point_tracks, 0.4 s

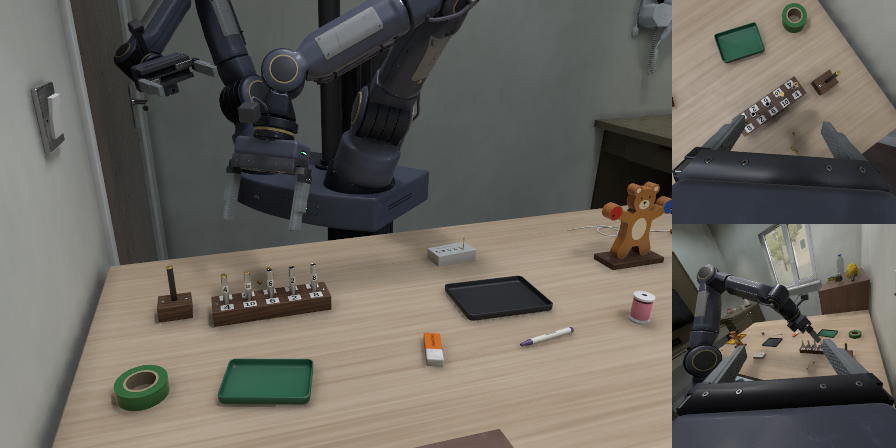R -292 -280 1015, 69 35 -63, -72 46 -53, 110. L -116 -10 806, -16 99 1, -90 -14 40, 110. Camera 426, -2 -93 -37
0: (156.4, 69.2, 1.090)
1: (213.4, 69.5, 1.049)
2: (155.6, 90.1, 0.980)
10: (272.3, 140.3, 0.806)
11: (226.0, 211.0, 0.832)
12: (296.9, 222.7, 0.780)

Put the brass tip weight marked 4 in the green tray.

0: (156.3, 69.3, 1.090)
1: (213.3, 69.6, 1.049)
2: (155.5, 90.1, 0.980)
10: (238.4, 156.0, 0.750)
11: (212.0, 232.0, 0.794)
12: (261.9, 241.4, 0.757)
